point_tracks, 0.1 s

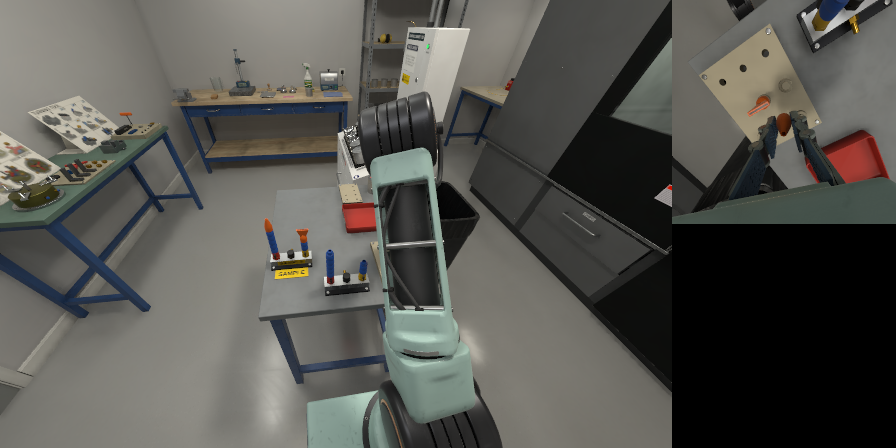R 206 56 813, 1 74 67, -99 -10 12, 23. Base. Camera 664, 0 -75 -67
0: (398.1, 212.7, 0.732)
1: (398.3, 239.1, 0.810)
2: (386.0, 237.8, 0.815)
base: (0.000, 0.000, 0.000)

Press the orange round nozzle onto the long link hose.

0: (388.7, 209.4, 0.697)
1: (386.4, 237.2, 0.775)
2: (380.5, 236.6, 0.777)
